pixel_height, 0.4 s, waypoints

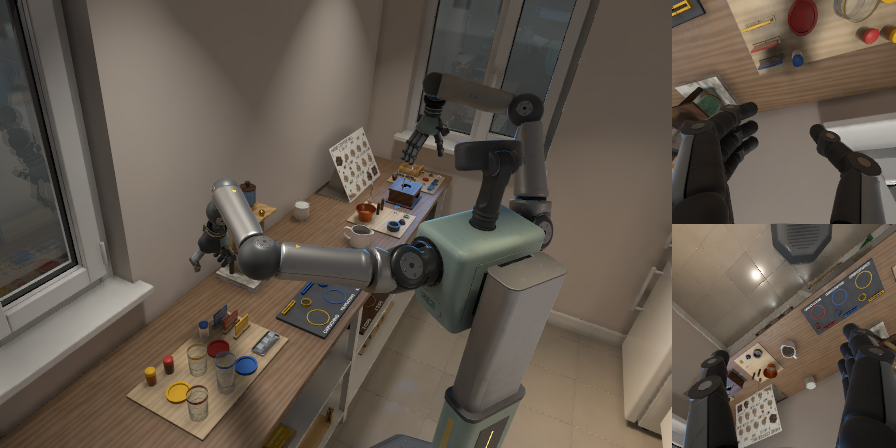R 367 636 1563, 0 100 0, -87 0 -50, 126, tips 0 -75 145, 23 74 147, 0 74 147, -23 74 147. L -312 898 1199, -23 94 24, -72 0 -69, 60, tips 0 40 145, 23 -38 146, 0 -38 146, -23 -38 146. Base. Camera 1198, 5 52 85, 100 -9 0

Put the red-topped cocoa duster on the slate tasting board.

R424154562500500500500 L207262305500498500499t500500500i500500500m500500500r500500500 B500500500
